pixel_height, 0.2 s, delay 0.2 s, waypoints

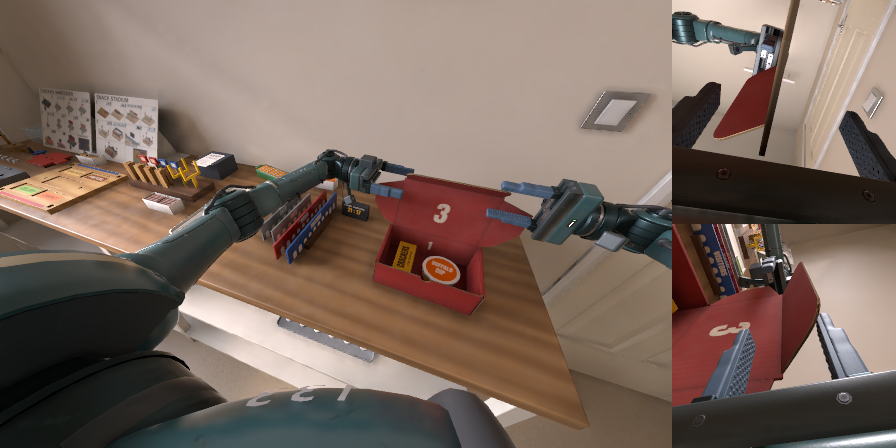R 326 250 368, -90 1 44, -2 -100 -3, 55. L 166 275 486, 89 0 -45, 45 0 89, 106. Base. Head 27 40. Camera 477, 0 64 77, 100 0 0

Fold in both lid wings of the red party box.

R527195248508500496510 L403181202 B500500500 E498500
